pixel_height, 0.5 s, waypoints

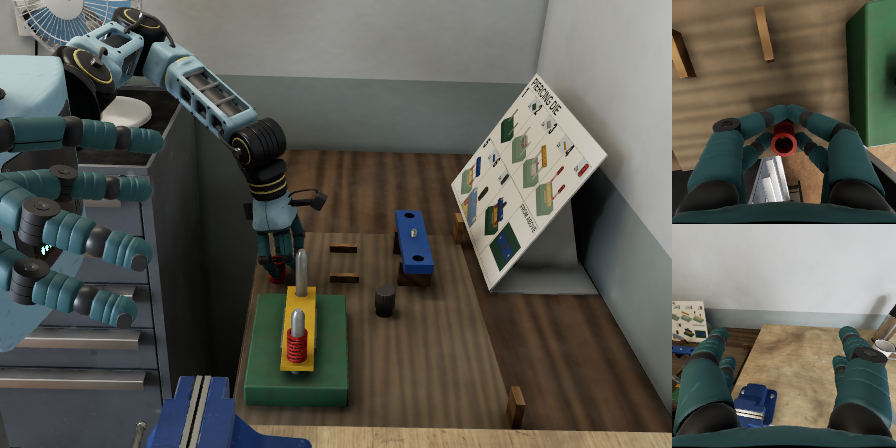R -115 204 372, 94 29 17, 16 4 -99, 112, tips 19 -66 131, 19 66 131, -19 66 131, -19 -66 131. L -61 657 1042, 21 98 -4, -19 0 -98, 0, tips 19 8 127, 19 -3 125, -19 -19 130, -19 19 131. Base. Camera 704, 2 48 87, 100 -3 0

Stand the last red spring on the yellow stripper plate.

R127214500500500500500 L291239109499500500518t500509505i500486506m500504501r500496501 B500500499
